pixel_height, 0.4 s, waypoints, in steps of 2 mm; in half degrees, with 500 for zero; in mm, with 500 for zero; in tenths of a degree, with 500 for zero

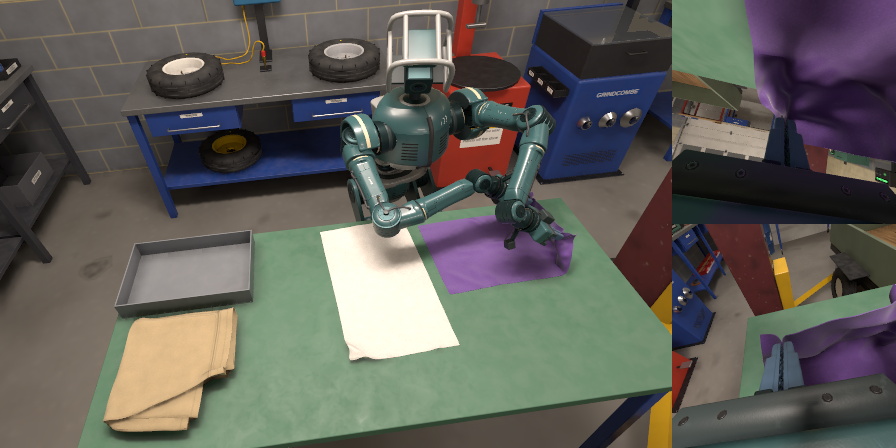R 569 889 1021, 86 50 12, 13 0 -99, 2. L 606 891 864, 82 57 11, -13 0 99, 3. Base. Camera 1823, -3 69 73, 100 5 0

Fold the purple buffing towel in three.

R514205459500500502503 L544240458500500501503 B500500500
